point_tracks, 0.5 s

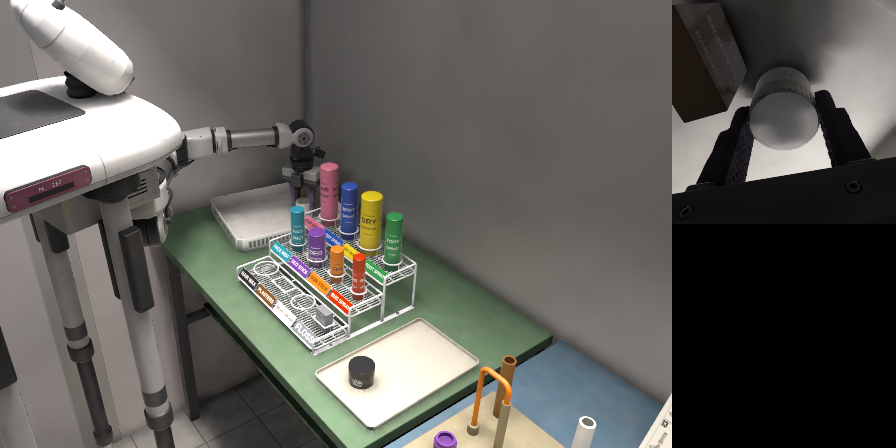R -96 -61 1903, 1 86 51, 92 20 -35, 47. Base. Camera 958, 1 -86 -51
0: (301.3, 166.2, 1.842)
1: (292.6, 200.6, 1.915)
2: (312.8, 204.8, 1.892)
base: (0.000, 0.000, 0.000)

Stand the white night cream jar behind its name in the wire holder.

0: (290.1, 158.7, 1.772)
1: (282.9, 194.9, 1.844)
2: (300.3, 199.0, 1.822)
